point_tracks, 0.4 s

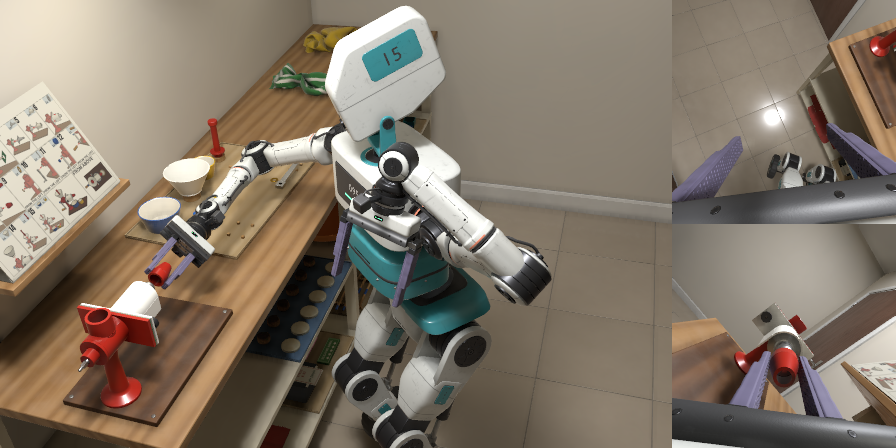R -413 121 1804, -33 55 -77, -72 -67 -18, 41. L 60 116 1490, -20 88 44, -82 -39 41, 128. Base. Camera 1264, -7 -82 -56
0: (182.7, 245.4, 1.896)
1: (167.9, 283.6, 1.810)
2: (148.0, 266.2, 1.799)
10: (380.2, 228.7, 1.437)
11: (334.6, 267.0, 1.520)
12: (399.1, 299.6, 1.460)
base: (0.000, 0.000, 0.000)

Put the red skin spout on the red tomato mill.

0: (178.6, 249.9, 1.881)
1: (161.6, 287.3, 1.794)
2: (144.9, 272.6, 1.784)
10: (380.1, 228.7, 1.437)
11: (334.6, 267.0, 1.521)
12: (399.0, 299.6, 1.460)
